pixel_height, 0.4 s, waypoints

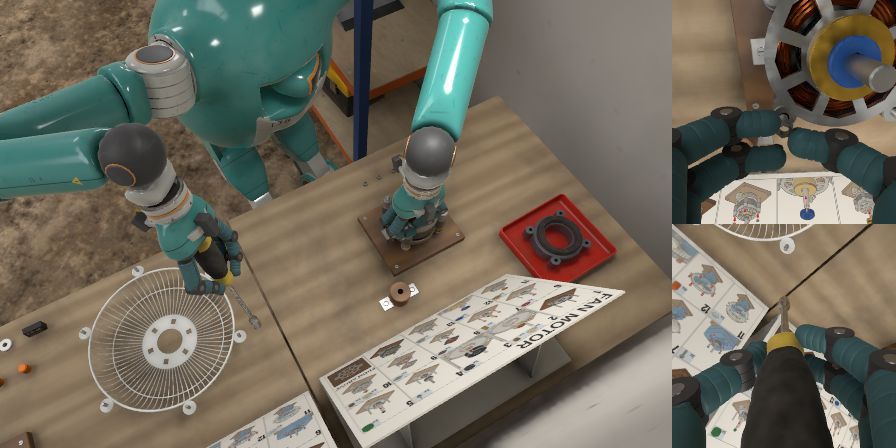R -185 669 270, 24 94 -25, 26 19 95, 15, tips 0 -17 145, 12 15 146, -12 16 146. L 117 813 421, -1 100 0, 93 1 38, 2, tips 0 11 129, 12 -10 131, -12 -6 129. Base. Camera 930, -2 88 47, 100 3 0

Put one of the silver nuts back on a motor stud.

R221276261500500500485t500519491i500484493m500485494 L410230105500500500499t500497498i500504498m500500500 B500500500
